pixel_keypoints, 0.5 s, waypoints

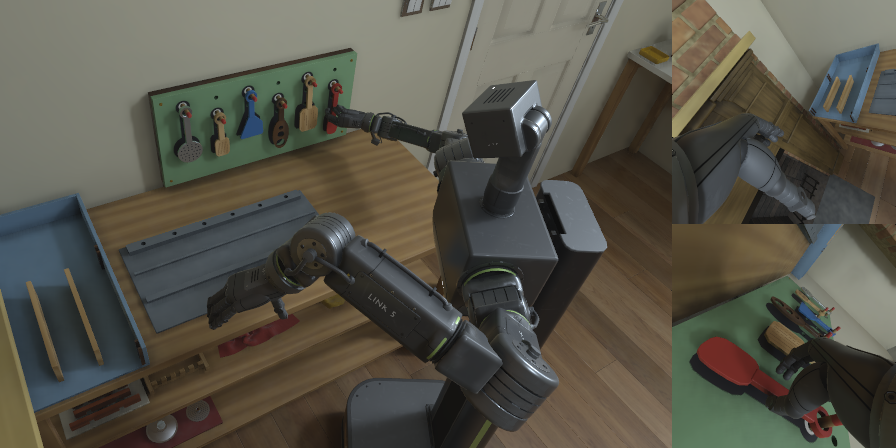R -6 -373 1911, -55 -61 58, -83 29 -48, 29, tips 13 18 105, 20 60 106, 6 60 105, -8 34 55, -18 33 50. L -130 133 875, -10 69 71, 99 5 8, 81, tips 13 10 103, 18 -89 104, 3 -90 105, -11 -90 102, -24 -88 86. Base. Camera 1276, 10 -69 -71

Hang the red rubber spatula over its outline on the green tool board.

R535385469520352472505358469t500500500i500499500m500500500r500500500l501500499 L413554499447633500380629499 B500500500
